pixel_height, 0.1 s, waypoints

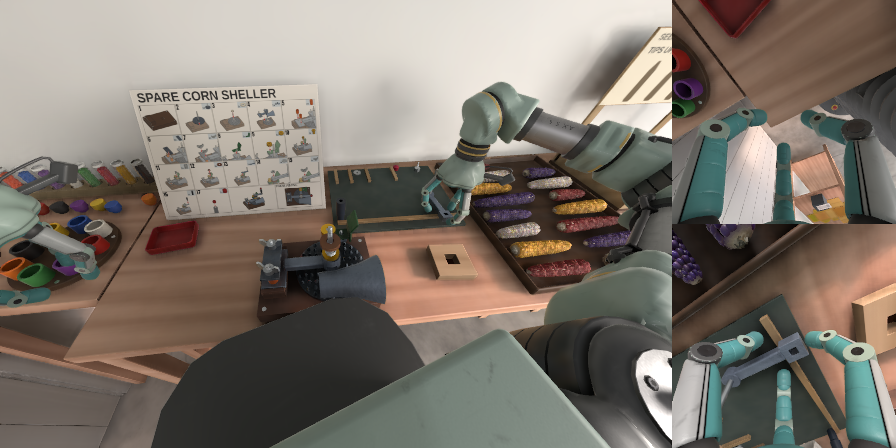R 277 400 416, -4 100 -9, -79 -8 -60, 55, tips 0 -35 147, 31 18 147, -31 18 147. L -386 282 164, -1 100 0, 99 1 11, 45, tips 0 30 146, 27 -15 147, -26 -16 146. Base. Head -22 47. Camera 430, 0 73 68, 100 0 0

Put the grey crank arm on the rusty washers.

R443210030500500500490t500505500i495497500m505497500 L063273149500500500501t500500500i500500500m499499500 B500500500 E501500
